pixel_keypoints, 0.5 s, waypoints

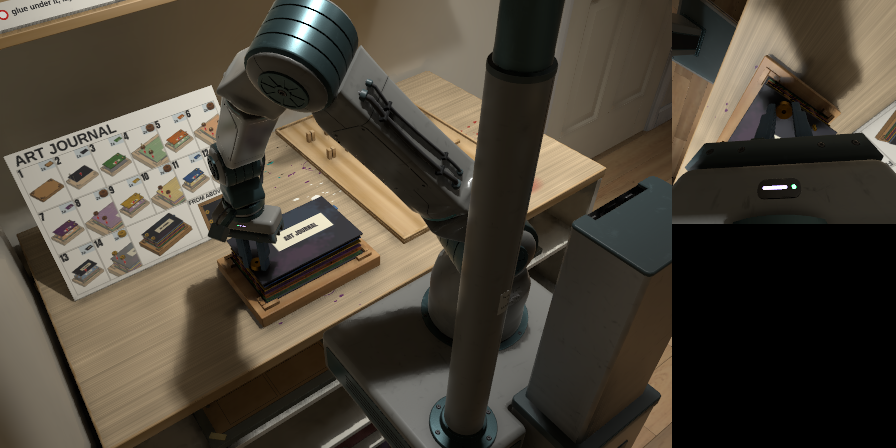R -145 68 1086, 6 75 66, -96 -13 24, 22. Base. Camera 863, -5 -75 -66

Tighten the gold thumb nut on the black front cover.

R410479501421559499419548504 B500500500
